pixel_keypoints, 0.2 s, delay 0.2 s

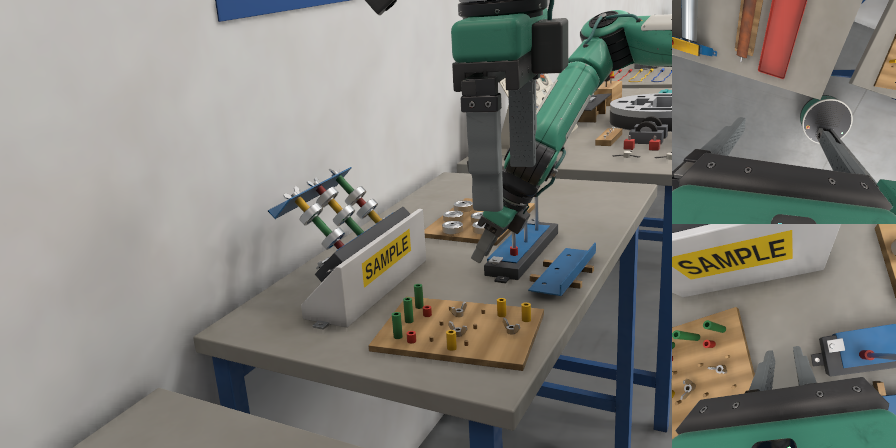R 280 54 1395, -31 79 52, 52 -32 79, 28. L 135 -42 573, 10 94 32, 43 -33 84, 110. Base. Camera 611, -10 -94 -32

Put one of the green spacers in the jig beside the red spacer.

R619485464588570466599555467 L666184499687388500650455499 B500500500
